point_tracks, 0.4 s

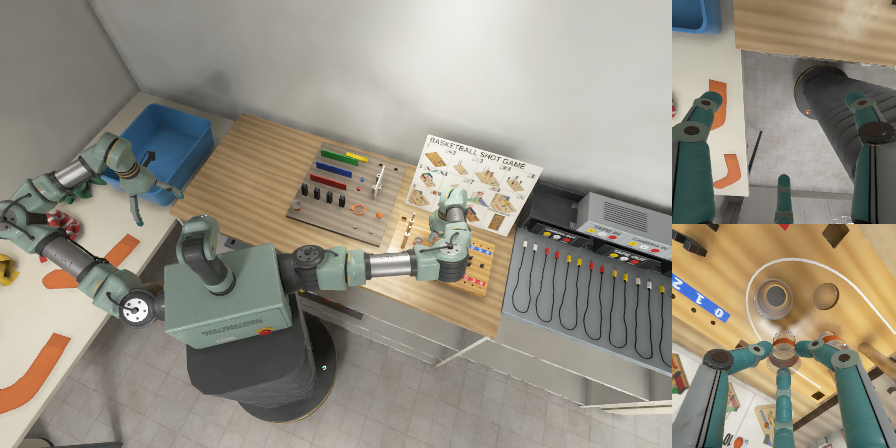R 377 39 1354, 0 49 87, -98 -17 10, 30, tips 0 -23 147, 20 11 146, -21 11 146. L -572 -73 1126, 0 49 87, 97 -21 11, 142, tips 0 82 147, 71 -41 147, -71 -41 147. Base. Camera 1277, 0 -49 -87
0: (443.0, 217.3, 1.249)
1: (441.5, 234.4, 1.351)
2: (428.0, 232.1, 1.356)
3: (0.000, -0.023, 0.147)
4: (0.020, 0.011, 0.146)
5: (-0.021, 0.011, 0.146)
10: (134.1, 176.8, 1.021)
11: (179.2, 194.6, 1.135)
12: (126.0, 204.9, 1.117)
13: (0.000, 0.082, 0.147)
14: (0.071, -0.041, 0.147)
15: (-0.071, -0.041, 0.147)
base: (0.000, 0.000, 0.000)

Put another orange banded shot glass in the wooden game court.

0: (442.4, 218.2, 1.253)
1: (438.9, 234.8, 1.356)
2: (429.5, 233.2, 1.360)
3: (0.000, -0.014, 0.143)
4: (0.009, 0.004, 0.141)
5: (-0.010, 0.005, 0.142)
10: (134.0, 176.8, 1.021)
11: (179.1, 194.6, 1.135)
12: (126.0, 205.0, 1.117)
